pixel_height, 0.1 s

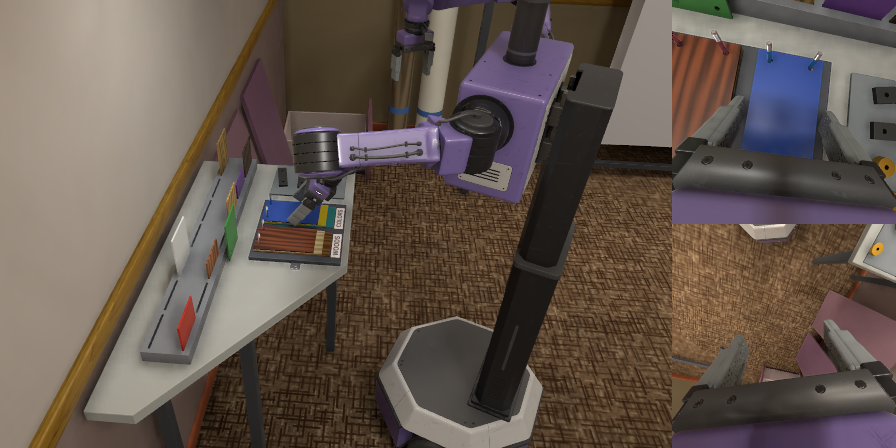R 233 678 1554, 0 100 0, -91 0 -42, 94. L -83 896 1183, -59 81 5, 9 0 100, 94. Base. Camera 935, 1 63 78, 100 -2 0

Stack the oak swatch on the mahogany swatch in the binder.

R410072257 L296204047 B500500500
